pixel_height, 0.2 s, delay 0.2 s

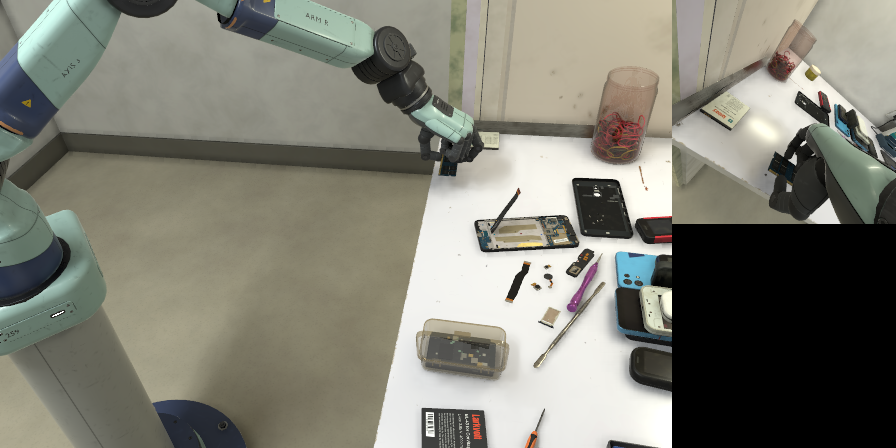R 149 589 867, 1 100 0, 97 -1 -25, 15, tips 17 26 107, 17 66 108, 6 45 63, -10 42 56, -22 42 51. Camera 619, -6 63 77, 100 9 0

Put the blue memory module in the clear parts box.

R453169071504523493485t500504498i501494497m500500500r499500500l500500500
